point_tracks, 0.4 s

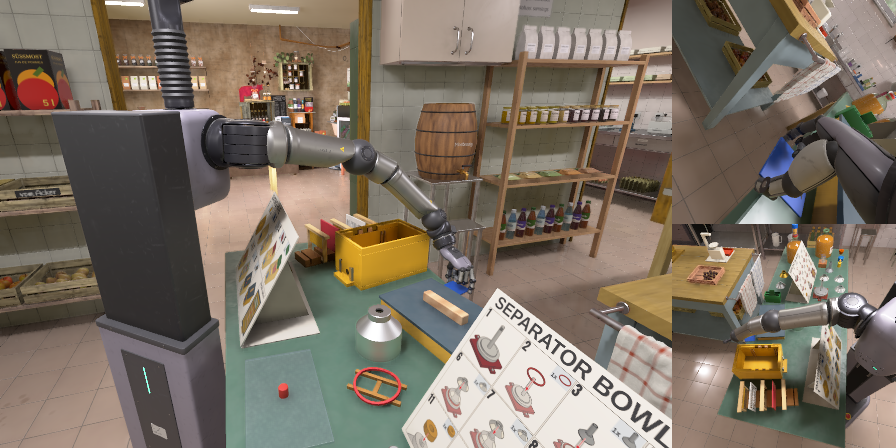R 350 173 999, 3 94 34, 55 27 -79, 38, tips 13 5 104, 13 74 105, 5 37 57, -8 35 51. Base. Camera 517, -1 -94 -34
0: (462.3, 245.3, 0.958)
1: (450.0, 280.1, 1.022)
2: (467.0, 288.4, 0.976)
3: (0.013, 0.005, 0.104)
4: (0.013, 0.074, 0.105)
5: (0.005, 0.037, 0.057)
6: (-0.008, 0.035, 0.051)
base: (0.000, 0.000, 0.000)

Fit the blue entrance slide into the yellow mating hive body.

0: (461.1, 241.5, 0.951)
1: (451.0, 277.8, 1.009)
2: (463.6, 283.9, 0.975)
3: (0.013, 0.010, 0.104)
4: (0.013, 0.069, 0.105)
6: (-0.008, 0.034, 0.052)
